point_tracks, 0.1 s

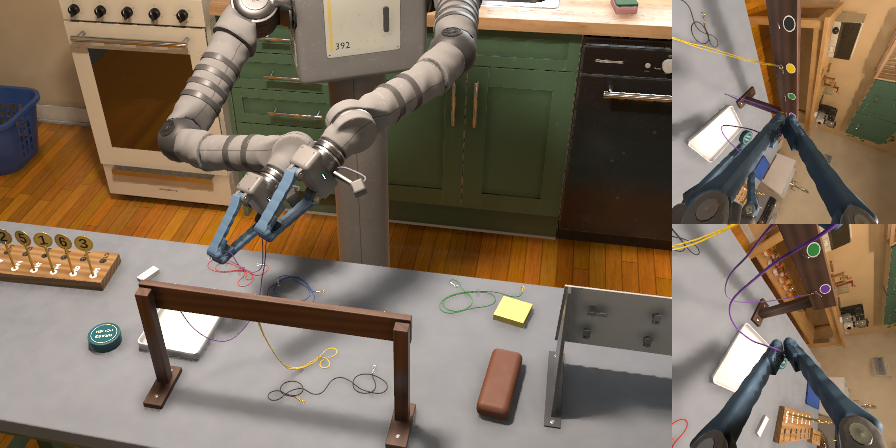R -221 57 1563, -56 78 -28, -45 -57 -69, 1. L -123 13 1461, -61 76 -23, -35 -52 -78, 0. Camera 1965, -5 -80 -60
0: (254.7, 204.0, 1.597)
1: (220.0, 256.4, 1.570)
2: (214.0, 250.4, 1.556)
10: (306.7, 178.9, 1.488)
11: (262.3, 227.3, 1.453)
12: (267.0, 233.2, 1.468)

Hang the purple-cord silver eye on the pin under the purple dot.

0: (238.8, 203.6, 1.590)
1: (200.8, 253.1, 1.553)
2: (199.4, 248.5, 1.535)
10: (311.7, 197.3, 1.504)
11: (267.2, 244.5, 1.466)
12: (271.7, 250.4, 1.481)
